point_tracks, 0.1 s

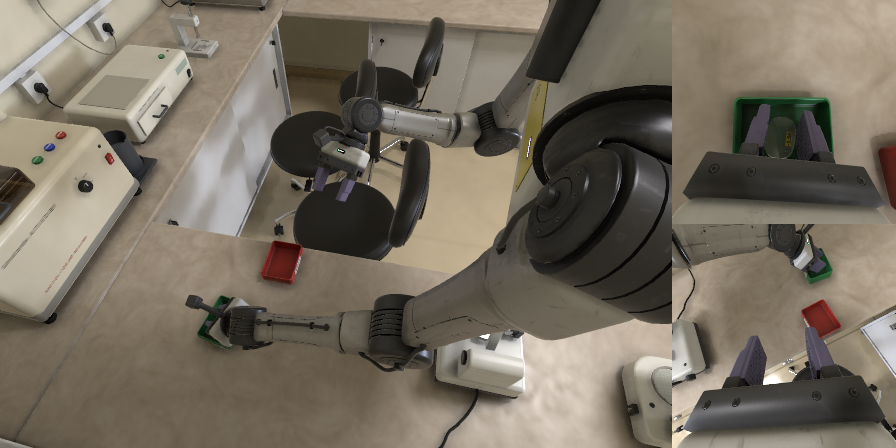R -12 -74 808, -38 91 16, -85 -41 33, 50. L -279 229 886, -58 14 80, 50 -72 49, 35. Base. Camera 1636, -4 -58 -82
0: (350.7, 137.5, 0.789)
1: (343.2, 195.5, 0.797)
2: (316.3, 183.3, 0.820)
10: (237.5, 322.1, 0.790)
11: (226.2, 308.7, 0.899)
12: (211.4, 327.8, 0.873)
base: (0.000, 0.000, 0.000)

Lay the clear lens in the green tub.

10: (237.9, 322.7, 0.793)
11: (226.4, 309.7, 0.902)
12: (212.3, 328.0, 0.877)
